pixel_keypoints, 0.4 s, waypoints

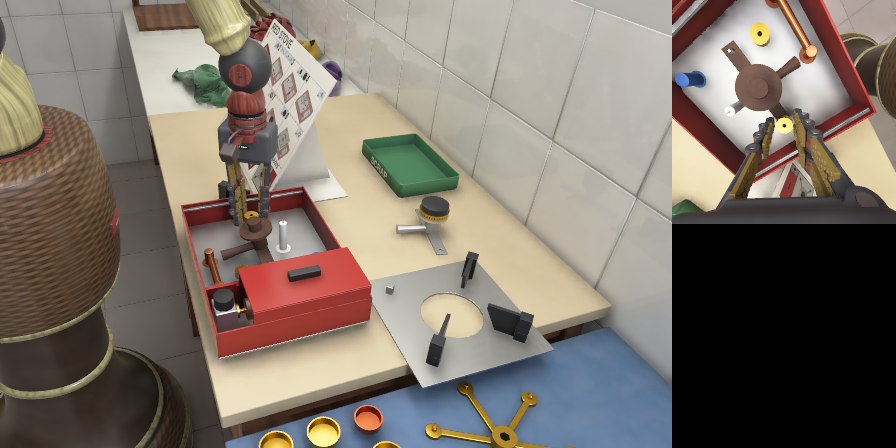R -157 -21 998, -6 81 58, -98 -16 13, 31. Base. Camera 632, 5 -81 -58

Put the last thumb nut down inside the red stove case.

R413397499419493484411471515 B500500500
